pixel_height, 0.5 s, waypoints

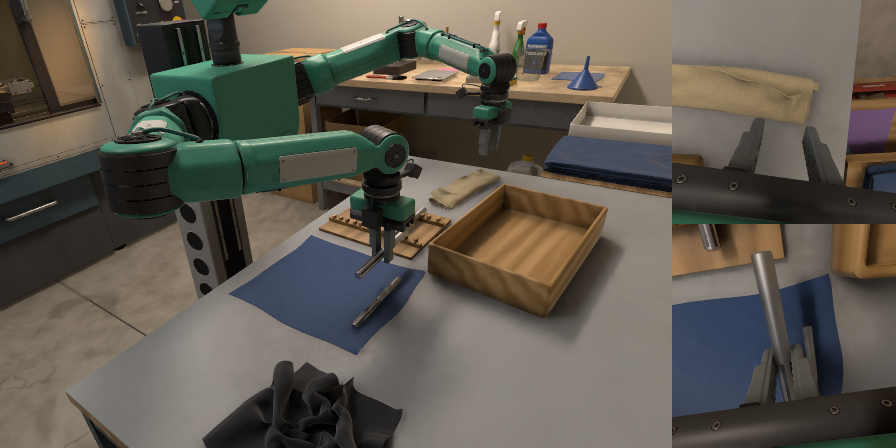R 61 453 705, 0 100 0, 82 0 -58, 15. L 395 415 1153, 0 100 -1, 76 0 65, 40. Base. Camera 514, -3 48 88, 100 6 0

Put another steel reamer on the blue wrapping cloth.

R363279044500499500485 L488147100 B500500500
